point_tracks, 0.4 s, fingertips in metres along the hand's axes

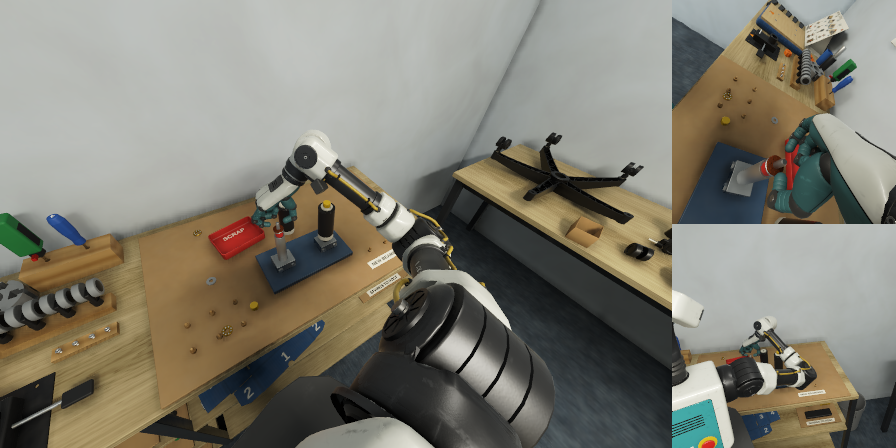R -154 3 623, -6 70 71, -93 22 -30, 17, tips 17 24 106, 17 69 108, 7 44 74, -10 40 66, -21 39 59. Base. Head -51 42. Camera 648, 6 -70 -71
0: (270.2, 187.0, 0.537)
1: (283.2, 222.5, 0.628)
2: (268.9, 225.5, 0.617)
3 thumb: (0.017, 0.024, 0.106)
4 index: (0.017, 0.069, 0.108)
5 middle: (0.007, 0.044, 0.074)
6 ring: (-0.010, 0.040, 0.066)
7 little: (-0.021, 0.039, 0.059)
base: (0.000, 0.000, 0.000)
head: (-0.896, 0.739)

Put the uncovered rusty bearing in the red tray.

0: (271.2, 193.1, 0.551)
1: (283.9, 227.0, 0.642)
2: (269.8, 230.1, 0.631)
7 little: (-0.021, 0.039, 0.060)
